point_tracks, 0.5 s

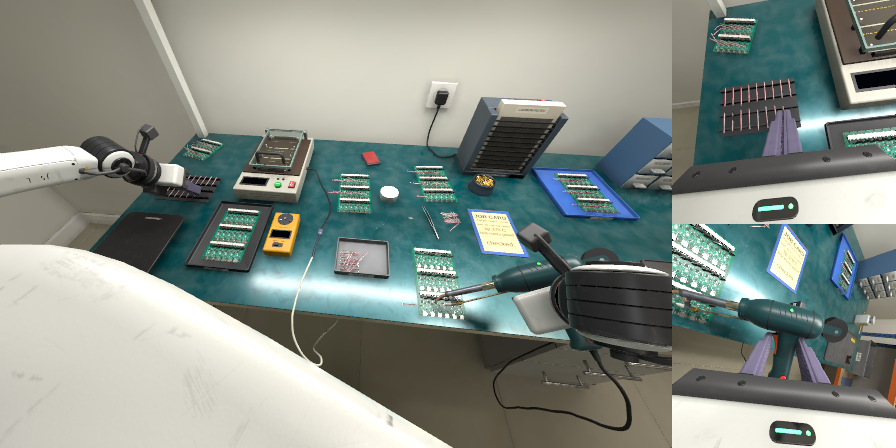R 377 126 415, 54 22 81, 80 -44 -41, 44. L -417 -102 715, 5 9 99, 100 7 -6, 1. Base. Head 27 50. Camera 521, 0 -64 -76
0: (574.1, 298.6, 0.317)
1: (534.4, 302.2, 0.428)
2: (578.6, 290.4, 0.401)
10: (162.8, 177.1, 0.596)
11: (197.0, 188.8, 0.714)
12: (190.0, 188.3, 0.716)
base: (0.000, 0.000, 0.000)
head: (0.471, 0.871)

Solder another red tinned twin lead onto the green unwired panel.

0: (575.4, 304.6, 0.315)
1: (537.5, 306.2, 0.424)
2: (578.4, 295.4, 0.399)
10: (165.0, 167.3, 0.561)
11: (202.6, 182.4, 0.679)
12: (195.1, 181.5, 0.681)
head: (0.468, 0.871)
